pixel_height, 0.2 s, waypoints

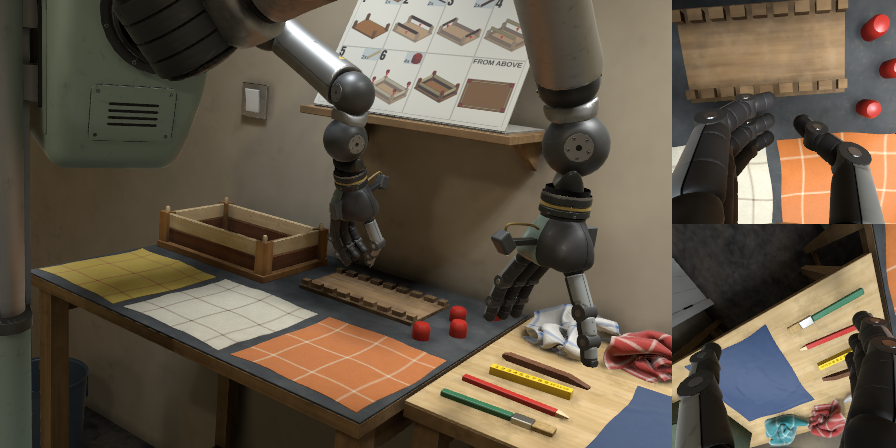R 291 312 824, 0 100 0, -47 0 88, 126, tips 0 -75 145, 23 74 147, 0 74 147, -23 74 147. L 81 363 1264, 22 94 25, 70 2 -71, 18, tips 0 19 145, 23 -17 147, 0 -17 147, -23 -17 147. Base. Camera 480, 2 24 97, 100 -9 0

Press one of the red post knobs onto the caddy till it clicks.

R543328167 L373261113500501499501t500500500i500500500m500500500r500500500 B500500500
